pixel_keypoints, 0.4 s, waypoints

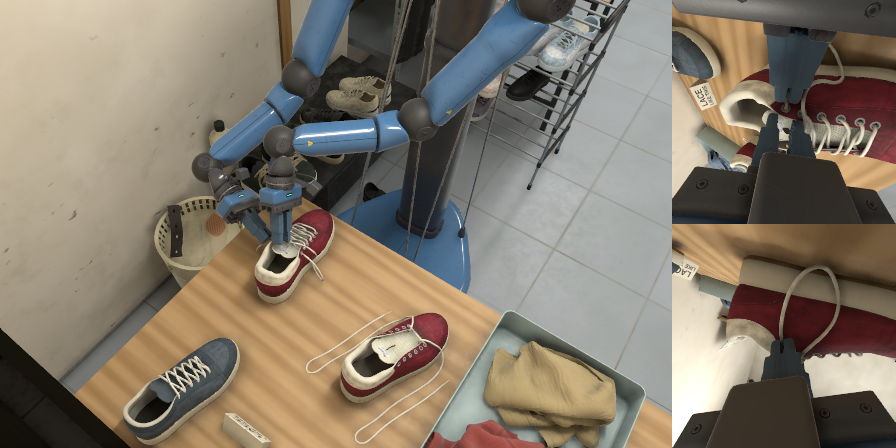R -171 28 1387, 64 75 -16, 53 -28 80, 2. L -128 31 1360, -2 95 32, 60 -24 77, 16. Base. Camera 2039, 2 -59 -81

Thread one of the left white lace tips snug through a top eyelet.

R397461500426517502430515498 L442447501449517503436524499 B500500500
